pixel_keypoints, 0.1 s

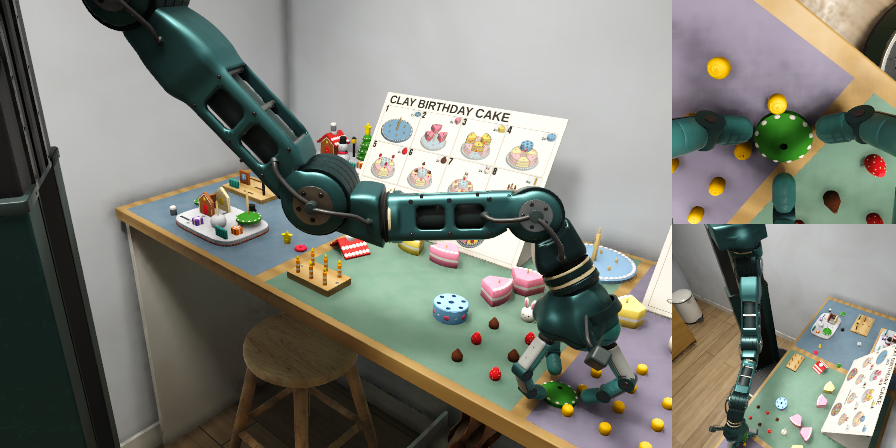R 292 216 708, -1 91 41, -78 -26 57, 51, tips 0 -34 139, 29 17 139, -29 17 139. Base. Camera 498, 0 -91 -41

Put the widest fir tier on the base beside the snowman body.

R736643509745775510694742506t500499500i500500499m500500499 B500500500
